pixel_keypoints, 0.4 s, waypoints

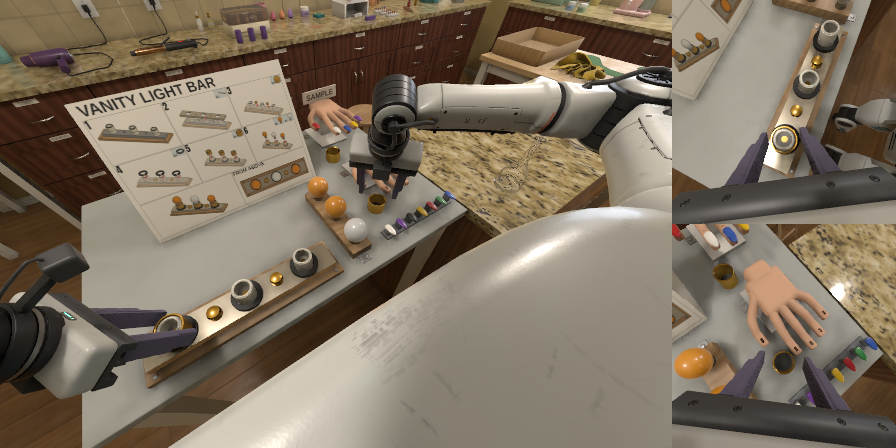R 104 -83 589, 8 34 94, 97 19 -15, 70. L -265 166 386, 15 32 93, 90 34 -26, 57. Base. Head -32 52. Camera 1332, 0 -62 -78

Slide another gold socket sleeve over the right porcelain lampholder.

R543429525523459521555469520 L216636387334646429292620416 B500500500
